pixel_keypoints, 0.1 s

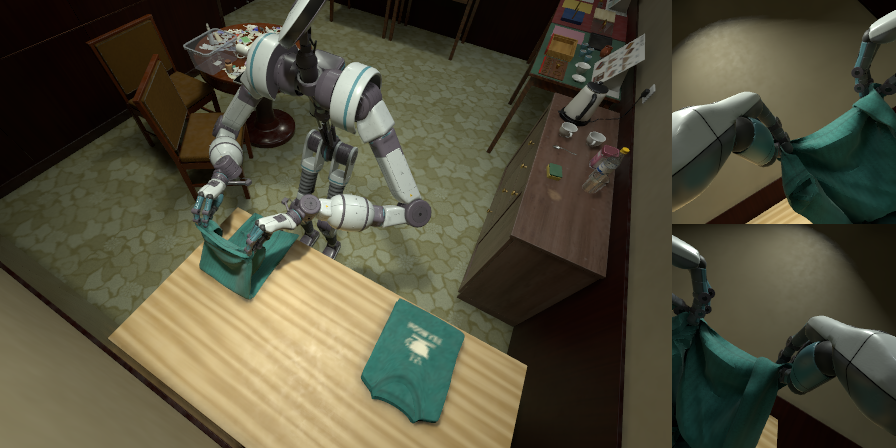R -480 -8 1136, -23 97 0, -10 -3 -99, 0, tips 21 55 150, 33 71 153, 6 71 153. L -296 85 1083, -61 79 11, 36 15 92, 0, tips 8 -63 147, 30 -54 149, 7 -75 157. Base. Camera 2012, 5 -56 -83

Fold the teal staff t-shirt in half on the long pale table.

R377448499372496504367495494t506527486i496478490m501490496 L435494500417535500413534500t517476489i499510494m500519491 B500500500
